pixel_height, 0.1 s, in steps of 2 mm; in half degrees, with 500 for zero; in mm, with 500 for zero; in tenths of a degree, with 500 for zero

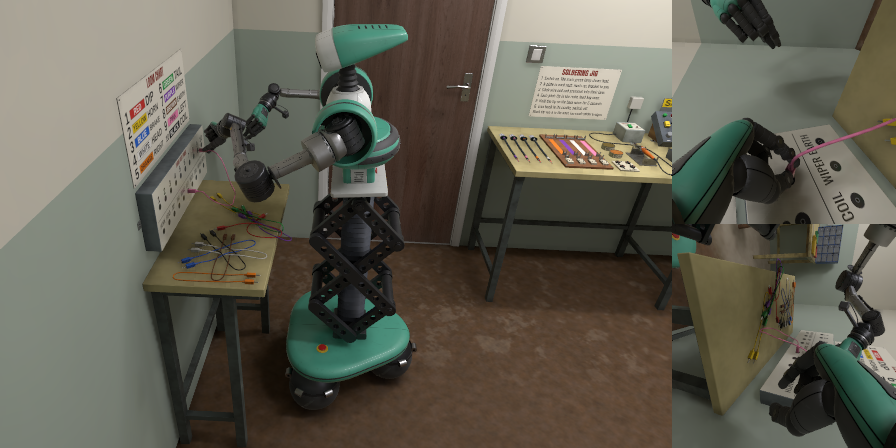R -336 787 1953, -72 66 -23, 31 1 -95, 10, tips 15 29 124, 15 65 126, 6 44 74, -10 40 66, -22 39 60. L -448 754 1730, -74 67 3, -4 -1 -100, 0, tips 12 -41 123, 28 -53 126, 6 -45 63, -10 -43 56, -22 -42 51. Base. Camera 1768, 2 52 85, 100 -4 0

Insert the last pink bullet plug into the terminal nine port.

R246135490500500500499t500500500i499500500m500500500r500500499l500500500 L205148507500500500501t505487496i491514494m500500500r499500500l501501501 B500500500
